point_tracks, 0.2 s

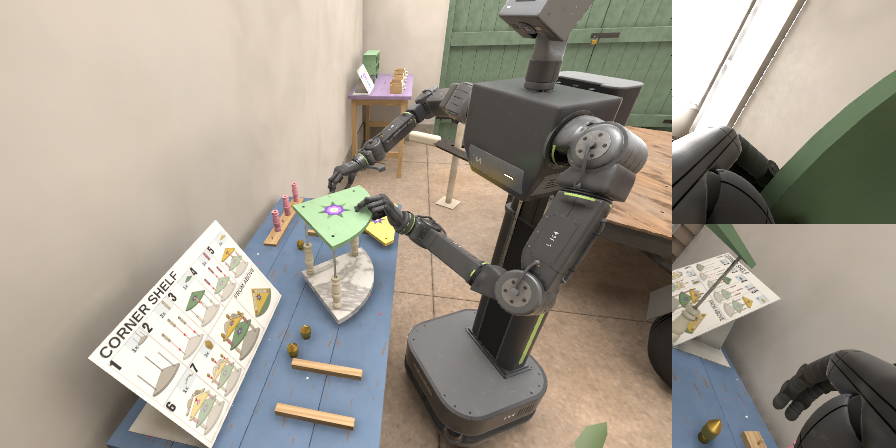R 9 -118 1174, -38 89 27, -75 -12 -65, 42, tips 12 12 105, 20 66 105, 5 66 106, -8 34 55, -18 33 50. L 60 -41 877, -99 13 1, 12 85 51, 6, tips 12 -21 104, 18 -39 104, 5 -39 104, -8 -37 46, -18 -35 43. Base. Camera 729, -4 -83 -55
0: (350.8, 158.2, 1.143)
1: (344.0, 191.4, 1.194)
2: (331.1, 188.2, 1.154)
3: (0.012, 0.012, 0.105)
4: (0.020, 0.066, 0.105)
5: (0.005, 0.066, 0.106)
6: (-0.008, 0.034, 0.055)
7: (-0.018, 0.033, 0.050)
10: (402.2, 201.9, 0.876)
11: (357.9, 212.0, 0.884)
12: (357.1, 203.4, 0.871)
13: (0.012, -0.021, 0.104)
14: (0.018, -0.039, 0.104)
15: (0.005, -0.039, 0.104)
16: (-0.008, -0.037, 0.046)
17: (-0.018, -0.035, 0.043)
base: (0.000, 0.000, 0.000)

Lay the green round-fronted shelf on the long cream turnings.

0: (350.8, 158.3, 1.143)
1: (343.9, 191.5, 1.194)
2: (331.2, 188.2, 1.154)
7: (-0.018, 0.033, 0.049)
10: (401.7, 208.1, 0.887)
11: (357.8, 216.9, 0.893)
12: (357.3, 210.4, 0.883)
13: (0.012, -0.054, 0.090)
14: (0.015, -0.025, 0.096)
15: (0.003, -0.027, 0.096)
16: (-0.008, -0.036, 0.047)
17: (-0.018, -0.034, 0.043)
